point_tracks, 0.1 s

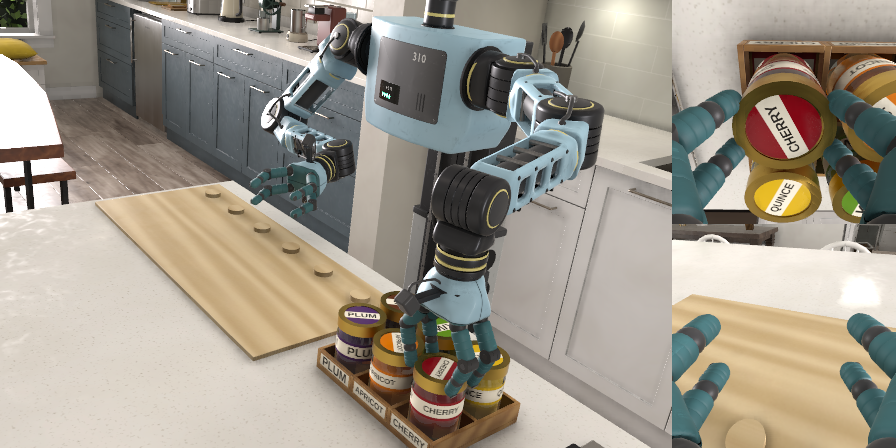R -115 -50 1315, -55 42 -72, -83 -27 48, 79, tips 19 -48 131, 19 48 131, -19 48 131, -19 -47 131. L 131 176 842, -8 92 38, -60 -35 72, 52, tips 19 34 131, 19 -34 131, -19 -34 131, -19 35 131. Base. Camera 576, 9 -92 -38
0: (311.1, 174.2, 1.402)
1: (295.8, 203.7, 1.291)
2: (255.0, 190.5, 1.339)
3: (0.019, -0.048, 0.131)
4: (0.019, 0.048, 0.131)
5: (-0.019, 0.048, 0.131)
6: (-0.019, -0.047, 0.131)
10: (456.2, 279.3, 0.795)
11: (421.3, 351.5, 0.867)
12: (462.9, 381.1, 0.816)
13: (0.019, 0.034, 0.131)
14: (0.019, -0.034, 0.131)
15: (-0.019, -0.034, 0.131)
16: (-0.019, 0.035, 0.131)
base: (0.000, 0.000, 0.000)

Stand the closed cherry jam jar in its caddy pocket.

0: (311.2, 174.2, 1.402)
1: (295.8, 203.5, 1.292)
2: (255.1, 190.4, 1.339)
3: (0.019, -0.049, 0.131)
5: (-0.019, 0.049, 0.131)
6: (-0.019, -0.048, 0.131)
10: (455.5, 283.6, 0.798)
11: (424.6, 358.2, 0.864)
12: (457.5, 381.9, 0.823)
13: (0.019, 0.028, 0.130)
14: (0.022, -0.021, 0.129)
15: (-0.016, -0.023, 0.129)
16: (-0.016, 0.023, 0.129)
